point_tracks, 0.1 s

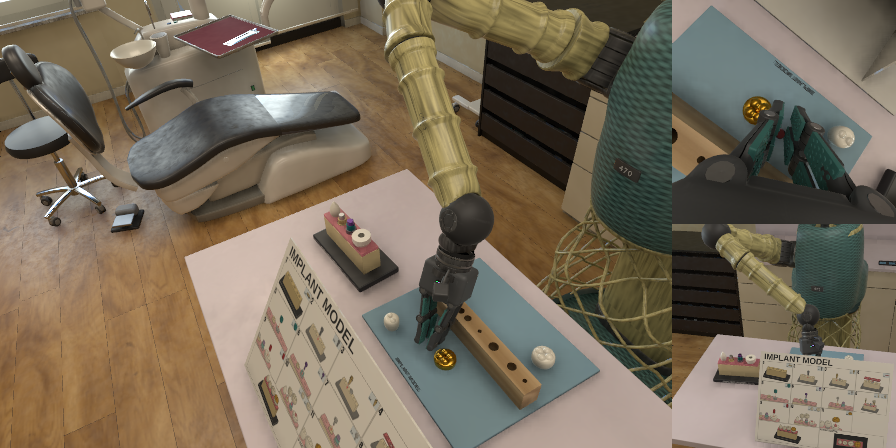R 174 201 873, -17 90 39, -75 -38 55, 12. Base. Camera 794, -12 -74 -66
0: (447.7, 276.3, 0.826)
1: (438.1, 337.4, 0.864)
2: (423.0, 328.5, 0.882)
base: (0.000, 0.000, 0.000)

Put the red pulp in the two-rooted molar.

0: (446.8, 270.6, 0.820)
1: (434.8, 330.9, 0.861)
2: (424.1, 324.7, 0.874)
